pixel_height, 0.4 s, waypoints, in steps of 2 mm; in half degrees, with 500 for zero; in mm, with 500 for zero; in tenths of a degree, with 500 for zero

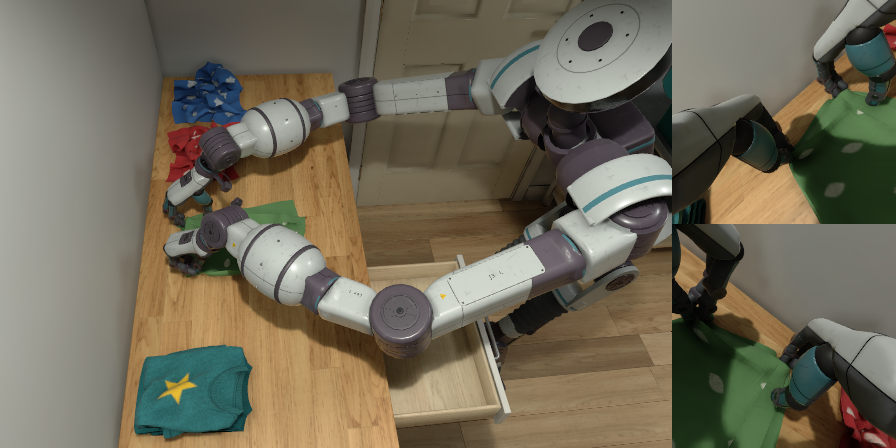R -332 1196 935, 6 100 2, -97 6 -23, 48, tips 21 24 154, 30 92 155, 5 92 155. L -304 1177 760, 0 100 1, 99 0 -11, 0, tips 21 -48 153, 30 -63 155, 7 -53 150. Base. Camera 2019, 4 79 61, 100 -5 0

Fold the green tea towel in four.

R190217410500500502501t500500500i499502500m501501500 L191265421t505465484i498526488m500503498
